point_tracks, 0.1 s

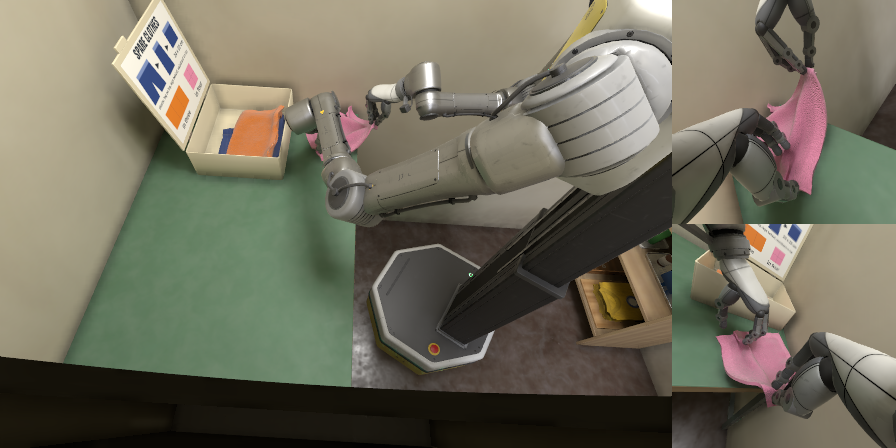R 123 -344 1083, -10 45 89, -83 -53 17, 1, tips 16 36 134, 25 52 135, 2 54 136, -11 50 131. L -35 -269 1102, -2 47 88, -42 80 -43, 47, tips 13 -19 134, 25 -82 136, 7 -82 136, -11 -83 131. Base. Camera 1654, 3 -50 -87
0: (380.6, 88.9, 0.976)
1: (375.1, 120.0, 1.081)
2: (369.7, 117.0, 1.084)
3: (0.016, 0.036, 0.134)
4: (0.025, 0.052, 0.135)
5: (0.002, 0.054, 0.136)
6: (-0.011, 0.050, 0.131)
10: (324.3, 115.6, 0.996)
11: (320.2, 149.7, 1.087)
12: (329.0, 135.9, 1.116)
13: (0.013, -0.019, 0.134)
14: (0.025, -0.082, 0.136)
15: (0.007, -0.082, 0.136)
16: (-0.011, -0.083, 0.131)
base: (0.000, 0.000, 0.000)

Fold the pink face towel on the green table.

0: (380.6, 88.9, 0.976)
1: (375.0, 120.0, 1.081)
2: (369.8, 117.1, 1.084)
3: (0.020, 0.068, 0.120)
4: (0.020, 0.034, 0.126)
5: (0.005, 0.042, 0.130)
6: (-0.011, 0.051, 0.131)
10: (325.5, 118.4, 1.008)
11: (321.4, 152.0, 1.099)
12: (330.0, 138.2, 1.128)
13: (0.014, -0.019, 0.134)
14: (0.025, -0.083, 0.136)
